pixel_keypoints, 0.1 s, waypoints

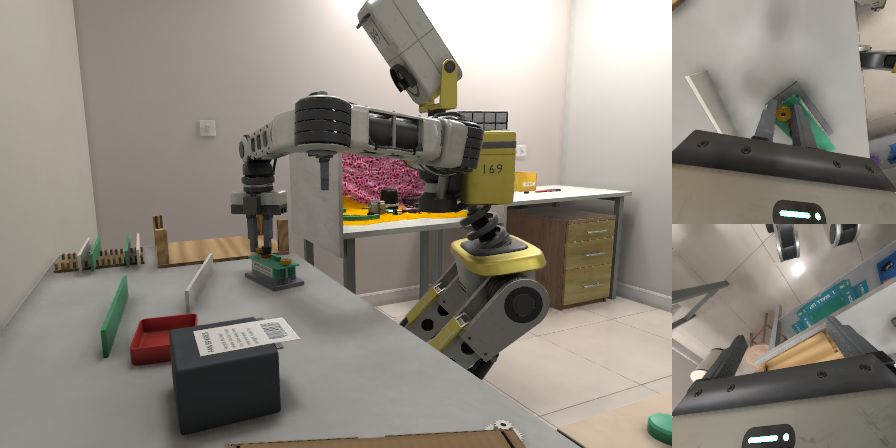R -30 -111 1295, 2 99 17, 0 17 -99, 110. L -163 49 1015, 2 99 17, 96 3 -26, 21. Base. Camera 1022, -2 -99 -17

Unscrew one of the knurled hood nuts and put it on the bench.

R487374500 L421450500428531507419532493 B501500500
